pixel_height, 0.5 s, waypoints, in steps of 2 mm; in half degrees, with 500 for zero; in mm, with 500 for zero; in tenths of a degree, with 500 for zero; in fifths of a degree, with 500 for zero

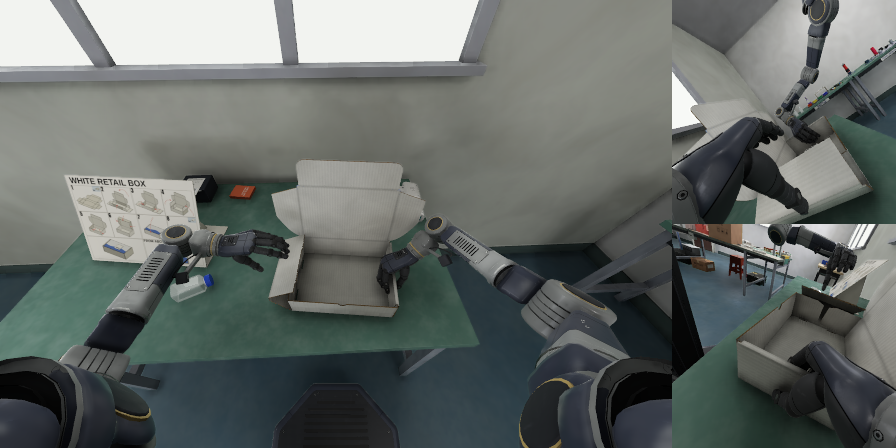R 168 657 317, -9 92 -38, -99 -10 -3, 5, tips 16 32 124, 21 53 125, 4 53 125, -13 50 122, -28 50 109. L -181 538 340, 67 74 1, -74 67 0, 96, tips 15 10 124, 21 -104 125, 4 -105 125, -13 -105 122, -27 -100 105. Base. Head 0 48. Camera 1452, 0 75 67, 100 0 0

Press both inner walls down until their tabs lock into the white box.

R389287397499501499495t499507498i499491496m500500499r501498499l500500500 L284265433500497500500t500499501i500501501m500502500r500501500l500498499 B500500500
